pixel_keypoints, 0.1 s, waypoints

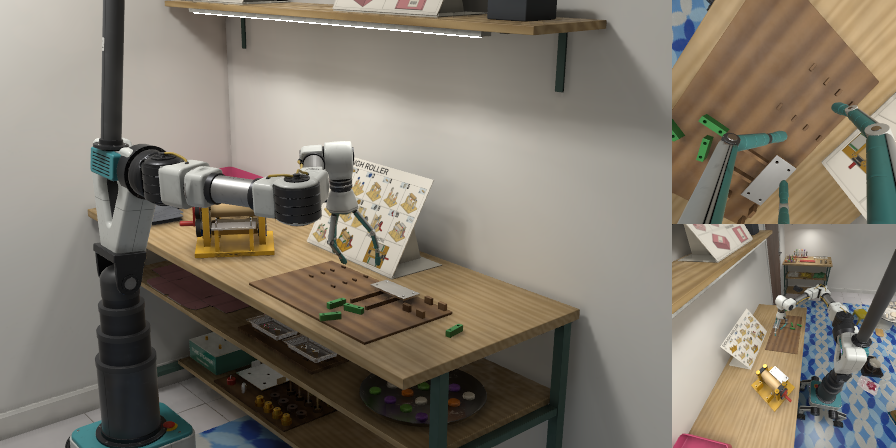R 25 98 2320, 5 93 35, 66 -30 69, 105, tips 0 -1 197, 76 44 200, -76 43 200. Base. Camera 1663, -1 -96 -29

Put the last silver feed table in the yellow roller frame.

R532506479516581478550557479t500500500i500500500m500500500 B500500500
